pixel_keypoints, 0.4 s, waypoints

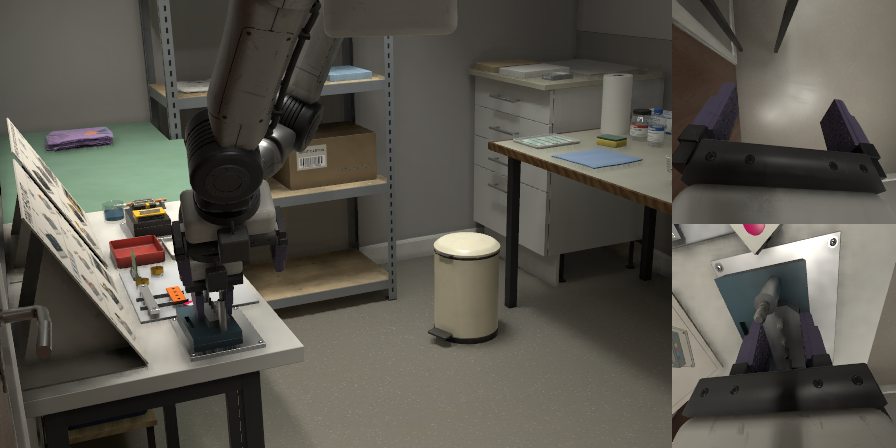R -207 139 1437, -3 89 45, 93 -14 34, 35. L -119 41 981, -5 64 77, 97 -15 18, 94. Base. Camera 601, -4 -95 -30

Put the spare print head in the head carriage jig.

R374527500357626499395617501 L390447501 B500500500
